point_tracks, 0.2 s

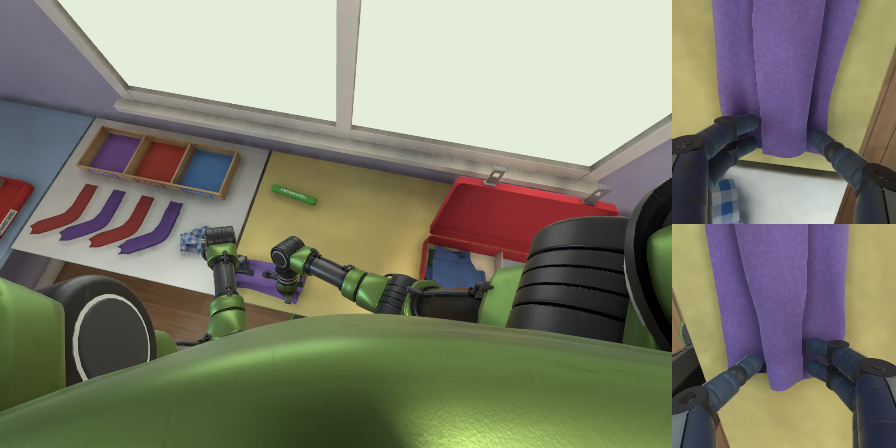R -141 210 965, 1 29 96, 21 -94 28, 41, tips 0 -29 145, 12 29 147, -12 28 146. L -334 176 979, 1 30 95, -21 93 -29, 48, tips 0 33 145, 12 -32 146, -12 -32 146. Base. Head -6 69. Camera 1001, 0 -36 -93
0: (287.7, 281.0, 0.850)
1: (291.5, 293.2, 0.956)
2: (296.0, 275.5, 0.973)
3: (0.000, -0.029, 0.145)
4: (0.012, 0.029, 0.147)
5: (-0.012, 0.028, 0.146)
10: (225.7, 268.8, 0.864)
11: (236.0, 283.4, 0.969)
12: (242.0, 264.1, 0.988)
13: (0.000, 0.033, 0.145)
14: (0.012, -0.032, 0.146)
15: (-0.012, -0.032, 0.146)
base: (0.000, 0.000, 0.000)
head: (-0.098, 1.201)

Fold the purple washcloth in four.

0: (287.7, 281.1, 0.852)
1: (291.5, 293.2, 0.958)
2: (296.0, 275.6, 0.975)
3: (0.000, -0.030, 0.145)
5: (-0.012, 0.027, 0.146)
10: (225.9, 268.8, 0.865)
11: (236.2, 283.4, 0.970)
12: (242.2, 264.3, 0.989)
head: (-0.096, 1.200)
